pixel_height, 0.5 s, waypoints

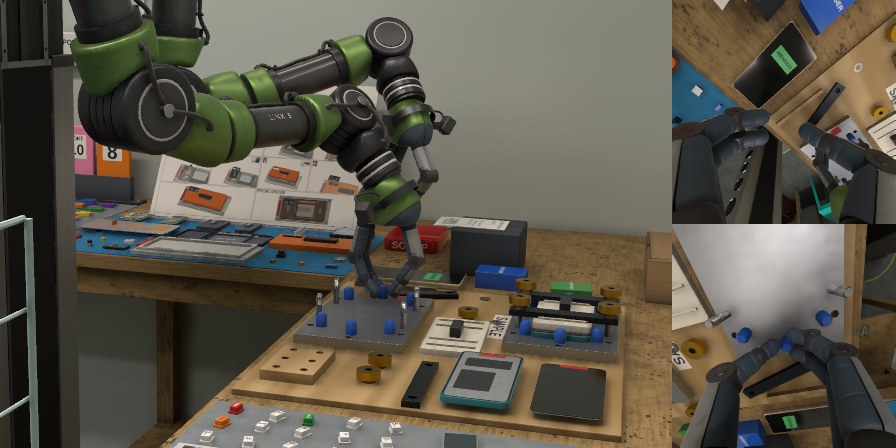R 78 372 1439, 0 100 0, -92 0 39, 8, tips 0 -13 145, 12 11 147, -12 12 147. L 112 282 1590, 0 100 0, 47 0 -88, 28, tips 0 23 129, 12 -22 130, -12 -22 130. Base. Camera 411, 1 20 98, 100 -3 0

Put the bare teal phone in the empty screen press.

R387262073500500501535t500479500i500522499m500522499 L404201129500500500501t500500500i500500500m500500500 B500500500
